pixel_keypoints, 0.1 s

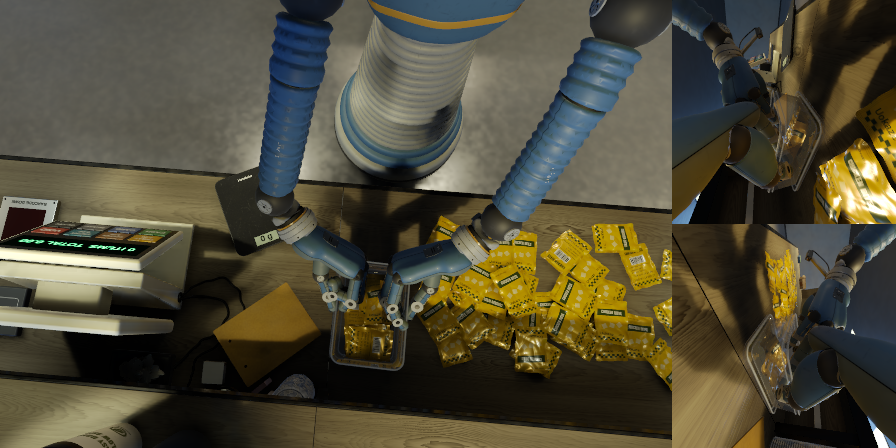R 6 191 1045, -4 89 45, 99 9 -11, 0, tips 27 63 198, 30 87 200, 11 69 115, -18 65 102. L 162 207 1041, -15 88 45, 99 14 6, 0, tips 27 -61 198, 37 -84 201, 7 -85 200, -22 -81 194. Camera 1124, 0 -23 -97

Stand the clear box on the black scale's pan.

R503552489497616489506617489t501509497i502490496m500500495r500500496 L578565488573629489562626489t501491498i500508497m500504498r500500500
